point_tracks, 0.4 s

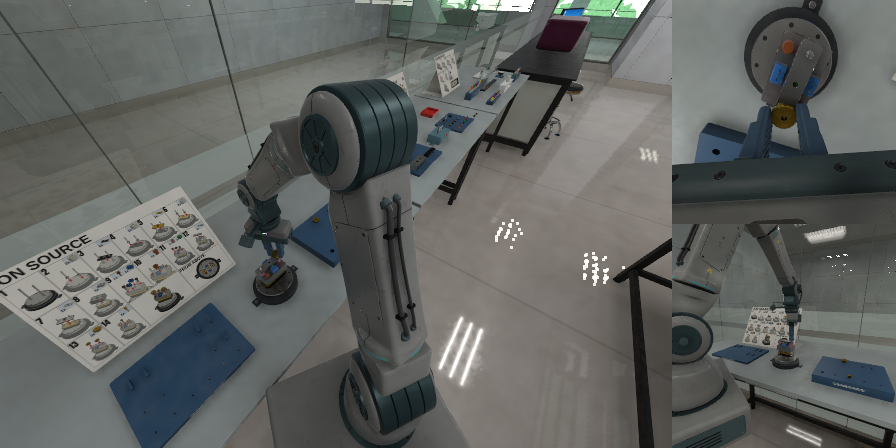R -174 81 705, 0 70 72, -98 -15 15, 23. Base. Camera 698, 0 -70 -71
0: (266.4, 221.9, 0.619)
1: (281.8, 252.3, 0.701)
2: (267.7, 249.8, 0.708)
base: (0.000, 0.000, 0.000)

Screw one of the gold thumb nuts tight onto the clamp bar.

0: (266.3, 221.6, 0.618)
1: (276.2, 255.1, 0.693)
2: (273.0, 246.8, 0.714)
